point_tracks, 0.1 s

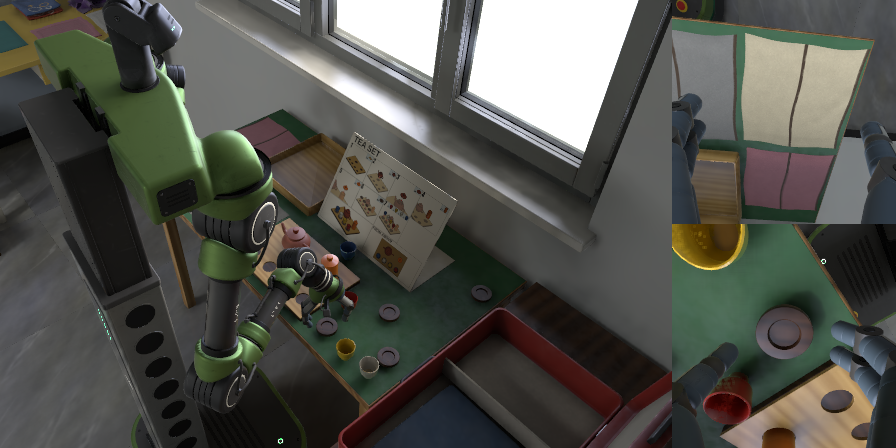R -24 250 1604, 0 73 69, -99 7 -8, 77, tips 0 -48 145, 12 47 147, -12 47 147. L -520 -294 1925, 0 73 69, -65 -52 55, 126, tips 0 75 145, 12 -74 147, -12 -74 147. Base. Camera 1338, 0 -73 -69
0: (325.8, 287.9, 1.522)
1: (344.3, 316.0, 1.608)
2: (307.7, 318.8, 1.601)
3: (0.000, -0.048, 0.145)
4: (0.012, 0.047, 0.147)
5: (-0.012, 0.047, 0.147)
10: (164.0, 97.7, 1.842)
11: (160.0, 120.6, 1.965)
12: (183.1, 140.8, 1.885)
13: (0.000, 0.075, 0.145)
14: (0.012, -0.074, 0.147)
15: (-0.012, -0.074, 0.147)
base: (0.000, 0.000, 0.000)

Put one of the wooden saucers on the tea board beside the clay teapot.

0: (325.7, 291.2, 1.531)
1: (343.9, 318.9, 1.617)
2: (308.3, 322.0, 1.609)
3: (0.000, -0.047, 0.145)
4: (0.012, 0.046, 0.147)
5: (-0.012, 0.046, 0.147)
10: (164.1, 97.7, 1.843)
11: (160.1, 120.6, 1.965)
12: (183.1, 140.8, 1.885)
